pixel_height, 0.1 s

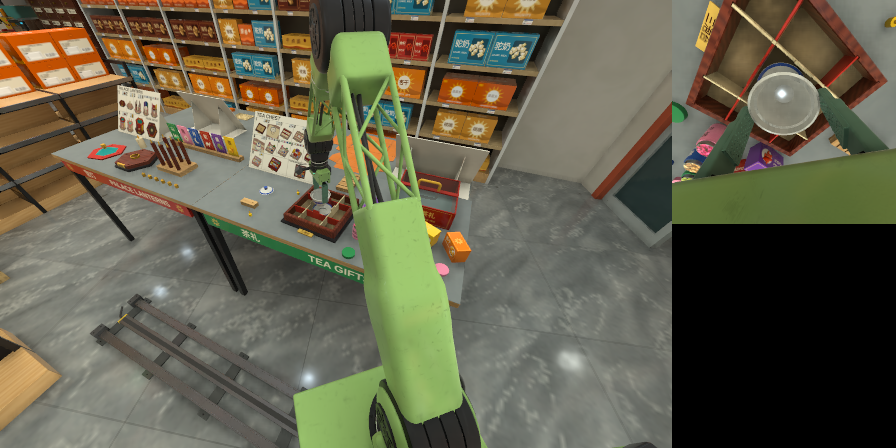R -66 638 858, 0 100 1, -42 -1 91, 84. Base. Head -16 43. Camera 746, 0 69 73, 100 0 0

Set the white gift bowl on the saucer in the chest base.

R321198086500500500496 B500500500
